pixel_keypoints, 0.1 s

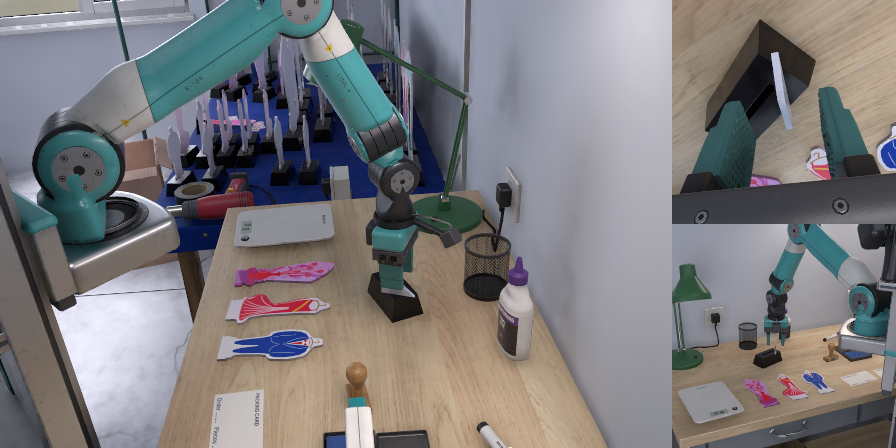R 105 85 1096, 7 88 47, -37 46 -81, 46. Camera 686, -7 -88 -47

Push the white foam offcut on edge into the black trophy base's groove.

R557483501565560499555588503
